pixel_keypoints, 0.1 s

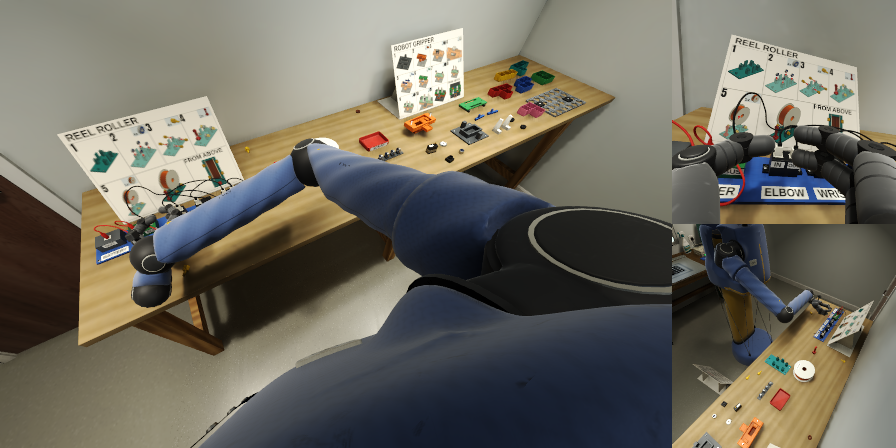R -529 -30 753, -36 -71 60, 92 -38 10, 20, tips 0 -22 159, 15 20 160, -15 20 160. Base. Camera 1555, 0 -57 -82

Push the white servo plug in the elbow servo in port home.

R323526522321484520330479519t500504498i500497499m500497499 B500500500
